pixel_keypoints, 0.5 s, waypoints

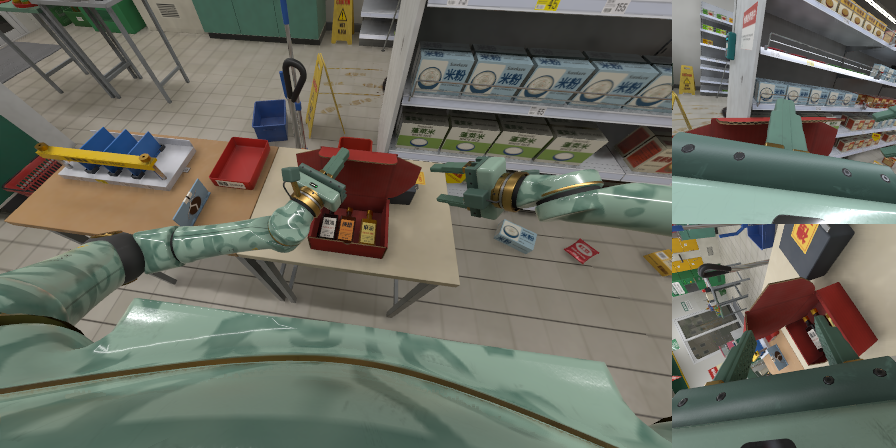R 237 -91 506, -53 -25 81, 41 76 50, 70. L 16 -154 500, 55 -79 26, 83 49 -28, 0. Base. Camera 1450, 0 -51 -86

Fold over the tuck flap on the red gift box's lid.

R662449499 L469473518504414515496408515 B500500500
